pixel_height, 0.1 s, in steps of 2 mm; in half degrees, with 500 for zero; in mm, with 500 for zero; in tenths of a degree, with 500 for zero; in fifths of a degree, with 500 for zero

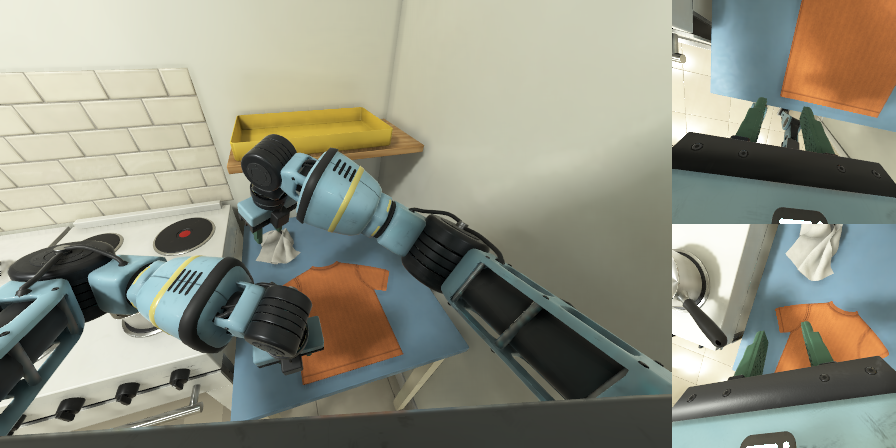R -160 356 393, -26 94 22, 66 0 75, 45. L -84 495 178, -5 99 16, 96 0 26, 45. Base. Head -3 40. Camera 1453, 0 65 76, 100 0 0

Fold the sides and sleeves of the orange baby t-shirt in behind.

R269237538 L295355474499500500500 B500500500
